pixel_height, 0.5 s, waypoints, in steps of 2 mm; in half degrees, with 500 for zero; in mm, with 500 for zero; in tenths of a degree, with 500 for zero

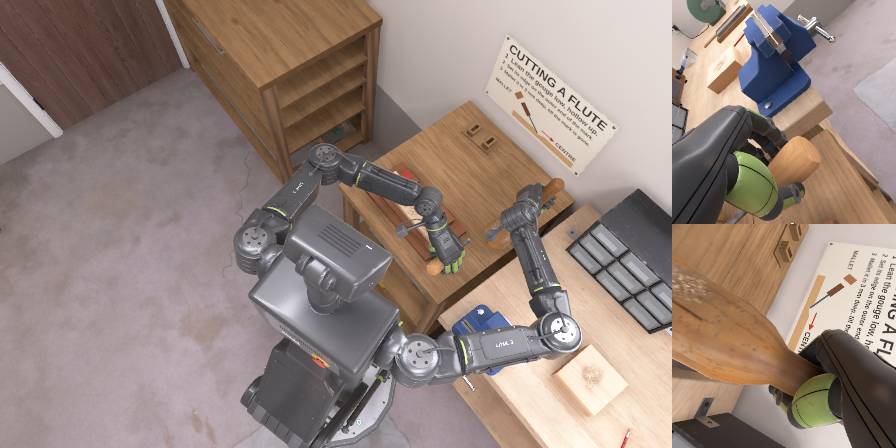R 558 1244 614, 80 60 0, -14 18 97, 0, tips 15 47 121, 22 50 125, 5 45 123, -12 47 122, -28 49 109. L 267 1327 481, 3 100 -3, -56 4 83, 32, tips 16 -24 124, 21 -72 125, 4 -70 125, -13 -65 122, -27 -67 109. Base. Camera 2278, -2 91 42, 100 2 0

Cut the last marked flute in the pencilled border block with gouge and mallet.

R553210525489507530500t509535477i496467479m501491494r500500500l500500500 L429255493485463508485t502464486i499523493m500512496r501505498l500499500 B500500500
